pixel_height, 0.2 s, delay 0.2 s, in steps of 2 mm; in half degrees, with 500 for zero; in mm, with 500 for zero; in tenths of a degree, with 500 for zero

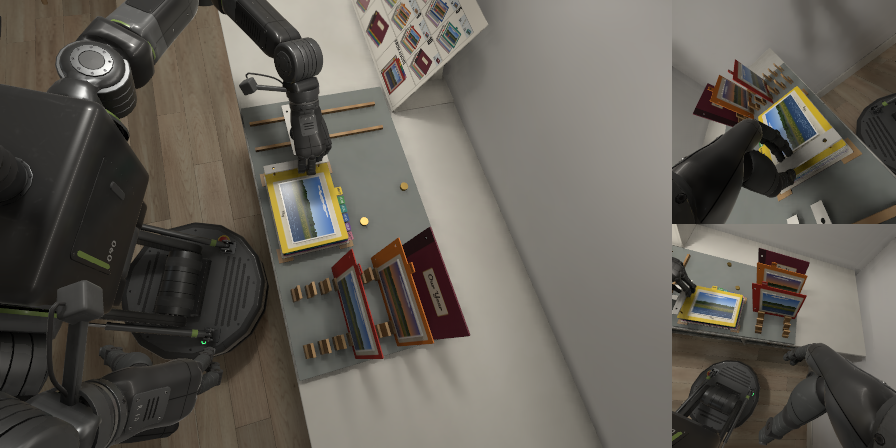R -177 488 -19, -41 88 25, 89 44 -9, 96, tips 15 -12 123, 23 106 124, 6 106 125, -10 40 66, -22 39 60. L -9 711 391, 0 100 0, -27 0 96, 16, tips 14 -31 124, 24 -62 125, 6 -62 125, -11 -43 56, -22 -41 52. Base. Camera 1592, 9 94 32, 100 -9 0

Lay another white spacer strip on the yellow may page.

R161355552t500500500m500500500r500500501l501500500 L302161439500500500486t502493498i499502499m500504499r500500500l501501501
